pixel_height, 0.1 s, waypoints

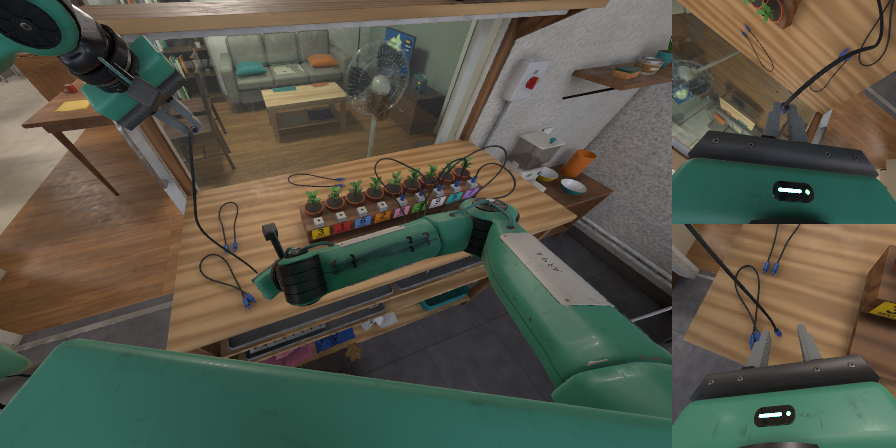R -160 490 277, -51 72 48, 69 0 73, 40. L -266 189 402, 11 83 55, -75 43 -51, 11. Base. Head 6 49. Camera 598, 0 76 65, 100 0 0

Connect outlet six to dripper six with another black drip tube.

R266277071490495489500 L188123409500500499489 B500500500 E505499
